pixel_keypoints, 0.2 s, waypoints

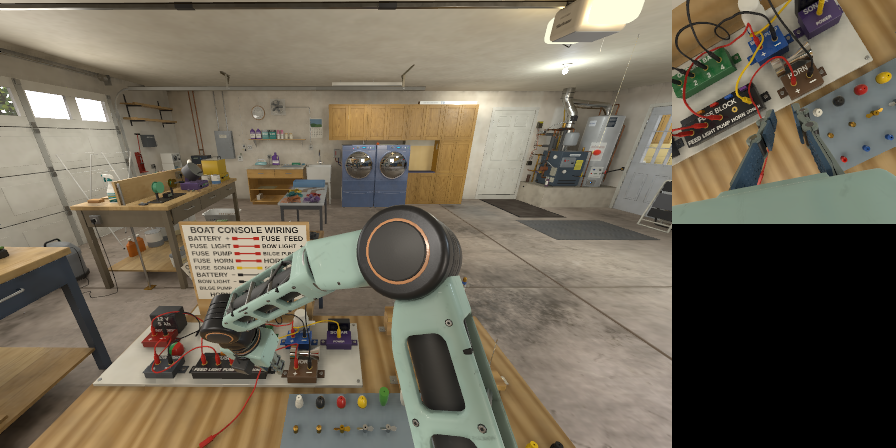R -166 367 623, 11 71 70, 97 8 -23, 30. Base. Camera 681, 0 -94 -34

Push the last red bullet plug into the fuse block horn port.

R419676517424708496441716491
